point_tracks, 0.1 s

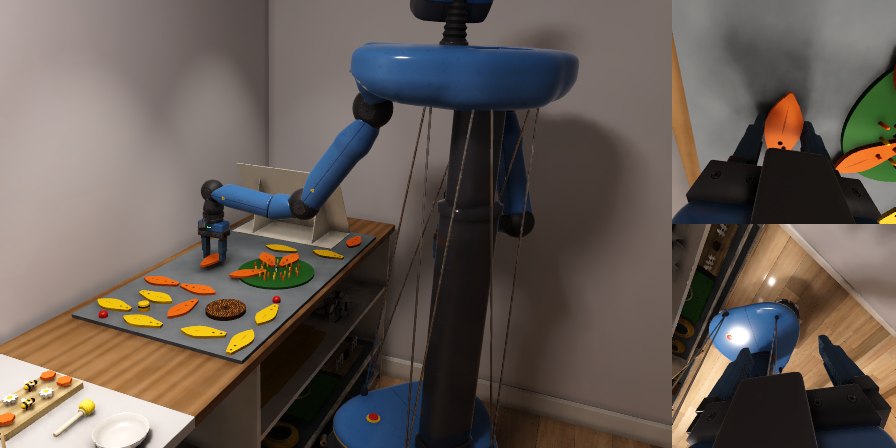R 408 109 2105, -4 95 32, 91 -10 40, 94. L -406 105 1944, -4 95 32, 93 15 -35, 51. Base. Camera 1527, 4 -95 -32
0: (451.1, 221.7, 2.066)
1: (434.5, 255.0, 2.082)
2: (460.7, 251.1, 2.128)
10: (212.6, 220.5, 1.906)
11: (222.7, 256.3, 1.932)
12: (204.6, 252.6, 1.957)
base: (0.000, 0.000, 0.000)

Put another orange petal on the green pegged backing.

0: (451.1, 221.7, 2.066)
1: (434.6, 255.0, 2.082)
2: (460.7, 251.1, 2.128)
10: (216.9, 218.6, 1.902)
11: (226.5, 253.6, 1.935)
12: (209.2, 251.8, 1.945)
